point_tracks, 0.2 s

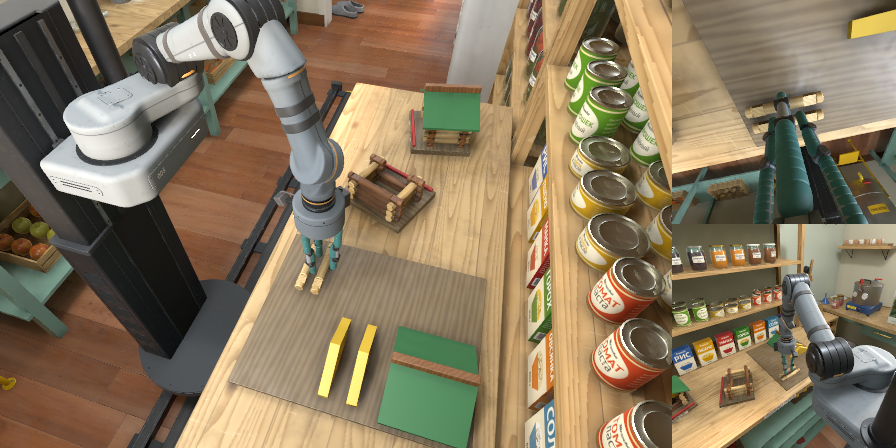R -32 83 939, 0 64 77, 23 75 -62, 38. Base. Camera 814, -1 -65 -76
0: (319.1, 225.9, 0.847)
1: (318.0, 249.7, 0.957)
2: (323.5, 270.4, 0.921)
base: (0.000, 0.000, 0.000)

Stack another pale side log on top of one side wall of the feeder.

0: (319.2, 229.6, 0.856)
1: (318.2, 252.8, 0.966)
2: (323.6, 273.4, 0.930)
